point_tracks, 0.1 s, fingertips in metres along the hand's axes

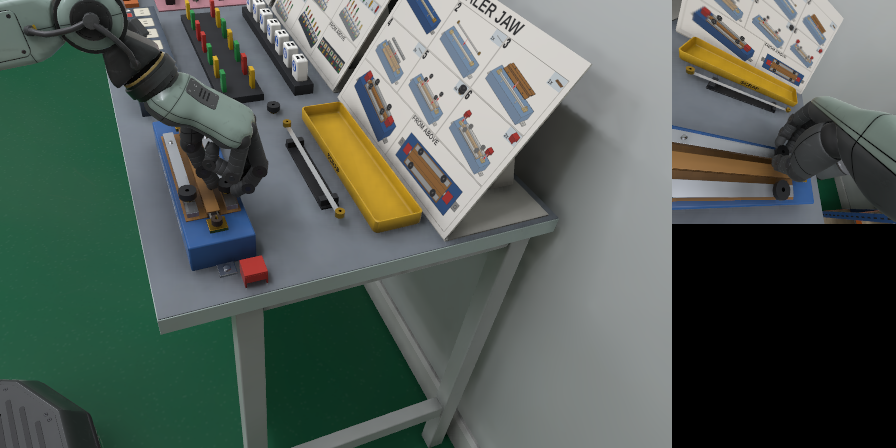R -155 -62 766, -7 74 67, 100 5 5, 14, tips 21 41 148, 30 74 149, 7 75 149, -14 52 67. Base. Camera 1361, 7 -73 -68
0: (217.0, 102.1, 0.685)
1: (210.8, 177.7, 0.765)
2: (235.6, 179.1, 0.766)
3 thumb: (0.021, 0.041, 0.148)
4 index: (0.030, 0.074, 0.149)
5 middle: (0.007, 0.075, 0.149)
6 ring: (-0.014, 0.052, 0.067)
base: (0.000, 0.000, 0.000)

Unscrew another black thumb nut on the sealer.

0: (217.1, 103.3, 0.683)
1: (216.5, 180.0, 0.762)
2: (231.4, 178.7, 0.766)
3 thumb: (0.020, 0.060, 0.141)
4 index: (0.029, 0.066, 0.147)
5 middle: (0.007, 0.066, 0.145)
